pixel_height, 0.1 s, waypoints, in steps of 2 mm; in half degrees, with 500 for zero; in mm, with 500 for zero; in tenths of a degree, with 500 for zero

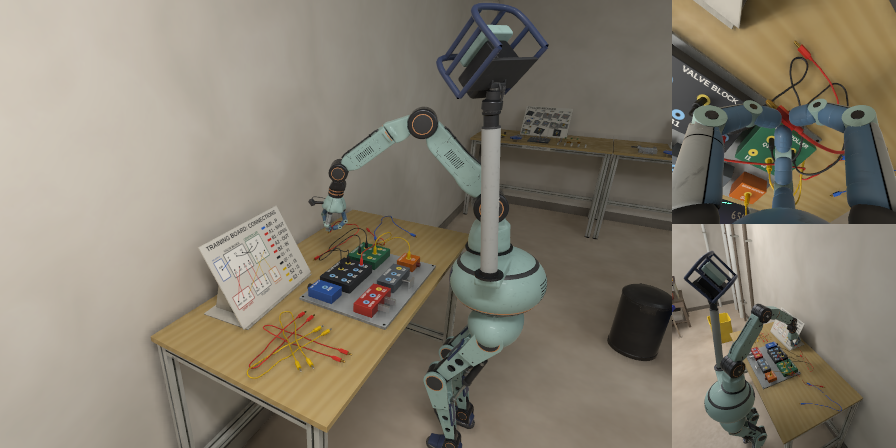R -23 681 1552, -13 99 8, 35 -3 93, 10, tips 0 -12 132, 12 7 134, -12 6 134. Base. Camera 1661, 0 39 92, 100 0 0

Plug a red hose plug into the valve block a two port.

R335231490519500494490t500501499i493498496m506499496 B500500500
